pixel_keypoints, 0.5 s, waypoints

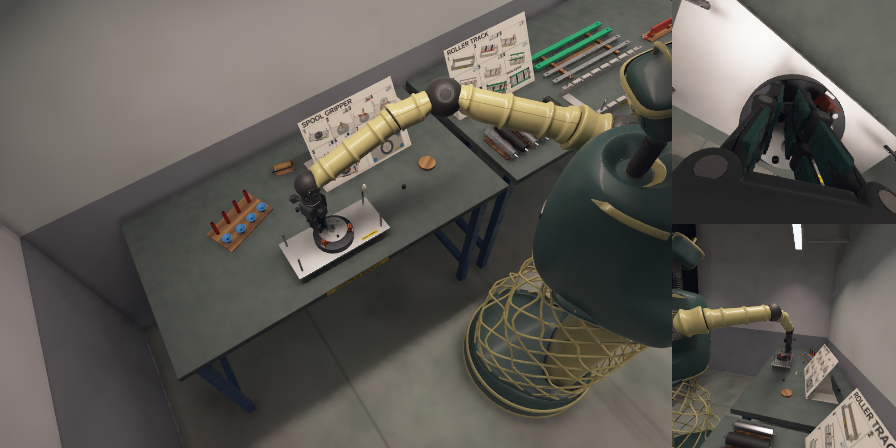R -63 1 1606, 11 55 83, 63 -69 37, 14. Base. Camera 2289, -11 -55 -83

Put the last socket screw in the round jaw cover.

R475445461475484461484469465
